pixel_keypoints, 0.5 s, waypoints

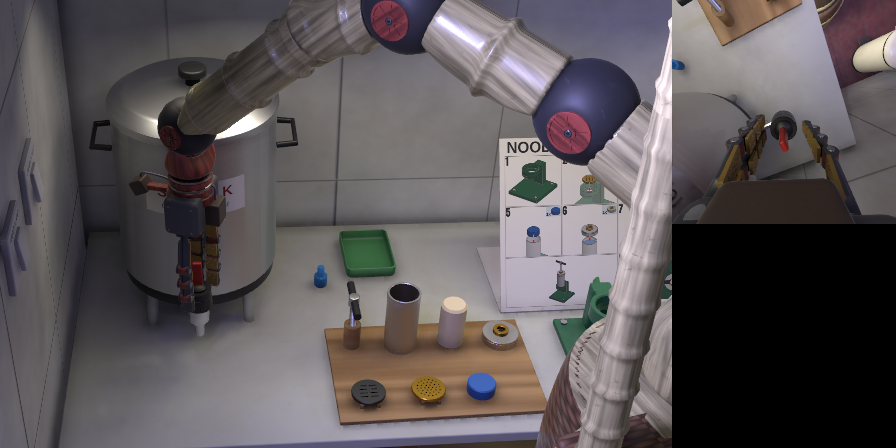R -212 94 1645, -3 82 57, -26 54 -80, 60. Camera 1199, 4 -82 -57

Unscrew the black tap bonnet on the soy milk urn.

R359503503371577503352623504
